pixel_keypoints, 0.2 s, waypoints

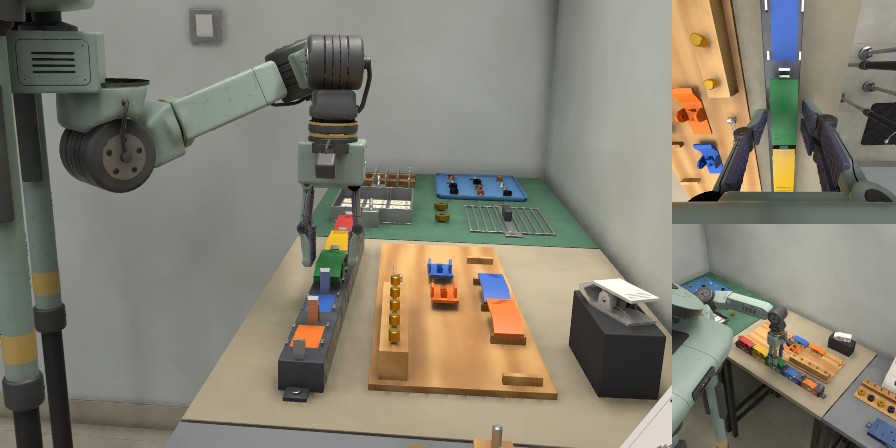R -7 35 981, -2 97 24, -99 -5 11, 44. Base. Camera 350, 1 -97 -25

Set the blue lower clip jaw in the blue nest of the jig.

R496397498518533498470528498 B500500500
